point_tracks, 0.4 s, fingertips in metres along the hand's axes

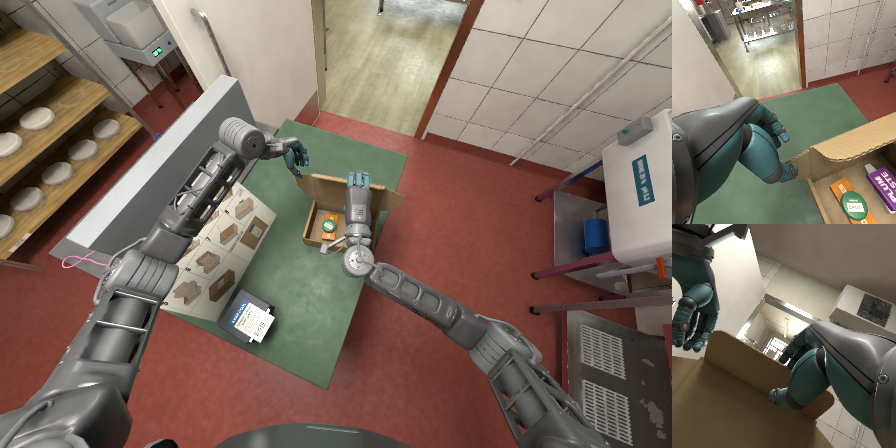R 46 -106 632, 3 -57 82, 6 -82 -57, 39, tips 15 20 124, 21 76 125, 5 72 125, -12 76 122. L -105 -171 690, 32 53 78, -24 85 -48, 34, tips 15 -23 124, 21 -72 125, 4 -71 125, -13 -72 121. Base. Head 5 66. Camera 1662, 0 -41 -91
0: (352.9, 206.9, 0.533)
1: (350.4, 194.6, 0.648)
2: (352.5, 175.5, 0.615)
3 thumb: (0.015, 0.020, 0.124)
4 index: (0.021, 0.076, 0.125)
5 middle: (0.005, 0.072, 0.125)
6 ring: (-0.012, 0.076, 0.122)
10: (281.3, 134.6, 0.596)
11: (298.2, 173.9, 0.677)
12: (303.7, 161.2, 0.703)
13 thumb: (0.015, -0.023, 0.124)
14 index: (0.021, -0.072, 0.125)
15 middle: (0.004, -0.071, 0.125)
16 ring: (-0.013, -0.072, 0.121)
base: (0.000, 0.000, 0.000)
head: (0.081, 1.152)

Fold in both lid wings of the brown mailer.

0: (391.5, 190.6, 0.489)
1: (373.6, 199.9, 0.611)
2: (377.6, 179.8, 0.603)
3 thumb: (0.015, 0.022, 0.124)
4 index: (0.021, 0.072, 0.125)
5 middle: (0.004, 0.072, 0.125)
6 ring: (-0.012, 0.072, 0.122)
10: (281.7, 134.7, 0.597)
11: (298.5, 173.9, 0.678)
12: (304.0, 161.3, 0.704)
13 thumb: (0.015, -0.022, 0.124)
14 index: (0.020, -0.072, 0.126)
15 middle: (0.004, -0.071, 0.124)
